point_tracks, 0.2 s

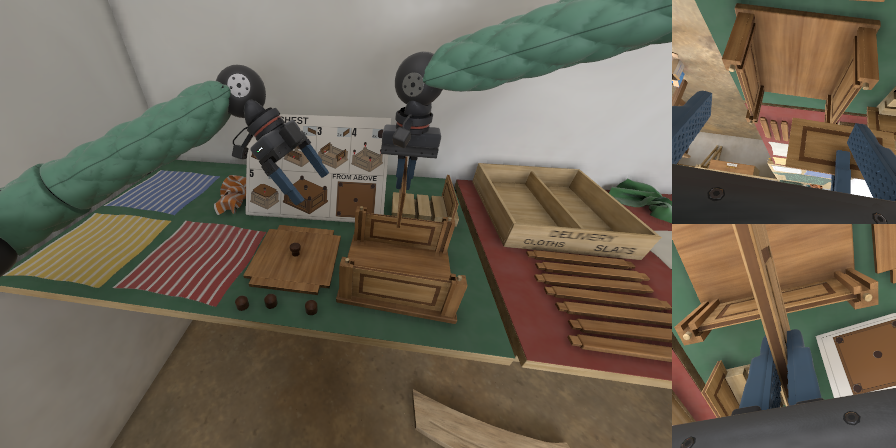R 151 -92 631, 1 79 61, -98 -13 17, 7. L -52 -83 573, 58 76 28, 37 -56 75, 110. Camera 503, 0 -80 -60
0: (410.9, 128.5, 0.558)
1: (408.7, 182.5, 0.628)
2: (396.3, 181.3, 0.633)
10: (271.3, 132.2, 0.539)
11: (322.3, 169.2, 0.622)
12: (294.2, 198.1, 0.525)

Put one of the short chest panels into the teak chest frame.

0: (393.5, 133.6, 0.539)
1: (391.5, 188.6, 0.610)
2: (382.0, 187.6, 0.614)
10: (271.3, 132.5, 0.541)
11: (322.2, 169.4, 0.623)
12: (294.2, 198.2, 0.526)
